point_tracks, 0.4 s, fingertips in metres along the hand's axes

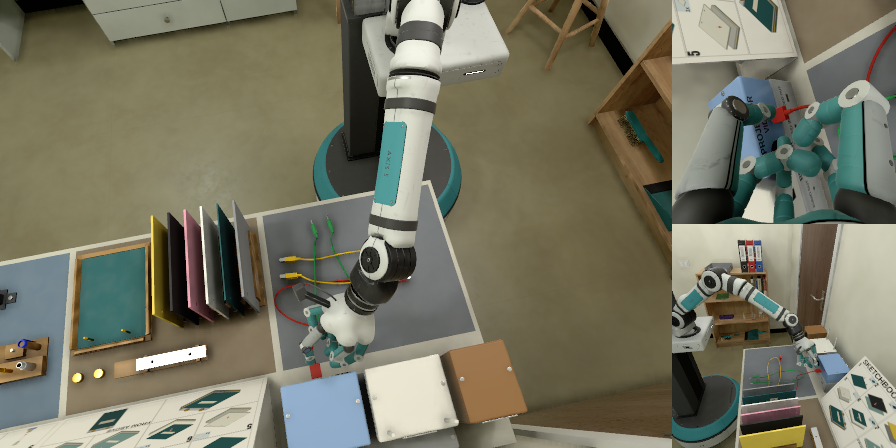R -21 247 779, -40 77 50, 82 6 57, 30, tips 0 -29 146, 26 -8 108, 12 16 147, -12 17 147, 20 6 93. Base. Camera 927, -4 -40 -91
0: (351.1, 313.0, 0.719)
1: (312.5, 357.1, 0.765)
2: (334.9, 353.9, 0.793)
3 thumb: (0.000, -0.029, 0.146)
4 index: (0.026, -0.008, 0.108)
5 middle: (0.012, 0.016, 0.147)
6 ring: (-0.012, 0.017, 0.147)
7 little: (0.020, 0.006, 0.093)
base: (0.000, 0.000, 0.000)

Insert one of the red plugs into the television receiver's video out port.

0: (329.1, 315.9, 0.705)
1: (306.5, 359.7, 0.770)
2: (332.1, 355.3, 0.786)
4 index: (0.026, -0.008, 0.109)
